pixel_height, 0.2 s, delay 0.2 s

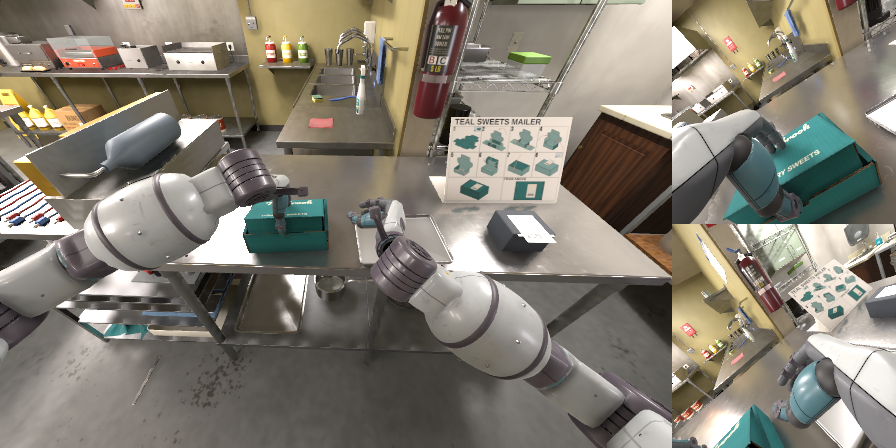R 62 395 487, -59 41 69, 76 -1 65, 25, tips 22 35 153, 30 81 155, 6 81 154. L -150 439 530, -1 99 13, 6 13 -99, 83, tips 21 -8 153, 30 -110 154, 5 -114 154. Base. Head 0 42. Camera 549, 0 67 74, 100 0 0

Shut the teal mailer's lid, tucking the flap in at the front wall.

R359211154500500500499t500500500 L282215108475500498504t500503500i500498500m501500500 B500500500
